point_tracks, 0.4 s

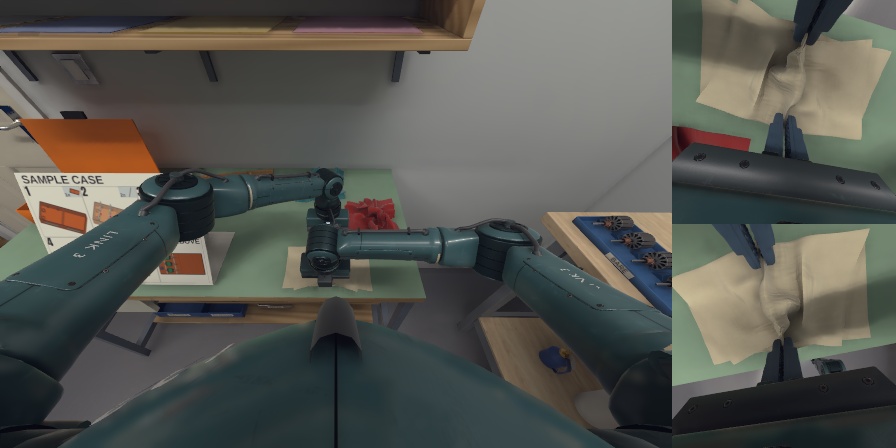R -24 147 600, 0 52 85, 100 1 -1, 3. L -22 64 670, -1 77 64, -100 -1 0, 5. Base. Head 0 48. Camera 575, 0 -67 -74
0: (324.3, 260.9, 0.497)
1: (321.9, 277.7, 0.600)
2: (330.4, 277.8, 0.600)
10: (326.9, 212.2, 0.593)
11: (323.3, 244.2, 0.670)
12: (331.7, 244.3, 0.670)
base: (0.000, 0.000, 0.000)
head: (0.000, 0.837)

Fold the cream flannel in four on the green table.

0: (324.5, 258.3, 0.490)
1: (322.3, 275.8, 0.592)
2: (330.4, 276.0, 0.592)
10: (326.8, 209.6, 0.586)
11: (323.0, 242.2, 0.663)
12: (331.9, 242.4, 0.663)
head: (0.001, 0.837)
